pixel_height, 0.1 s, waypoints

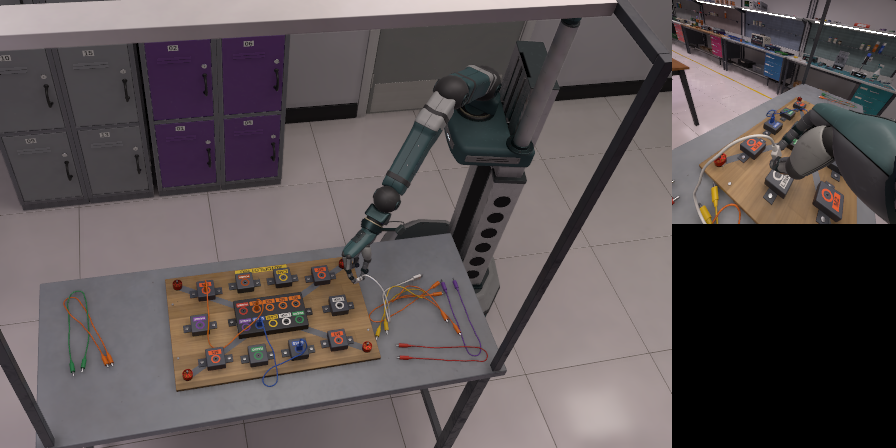R 228 1676 1190, 15 87 -48, -90 -8 -43, 5, tips 13 32 124, 16 61 125, 7 45 65. Base. Camera 1846, 8 77 63, 100 -10 0

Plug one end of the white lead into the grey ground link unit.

R351281155491513490495t501506499i500495499m500500500 B500500500
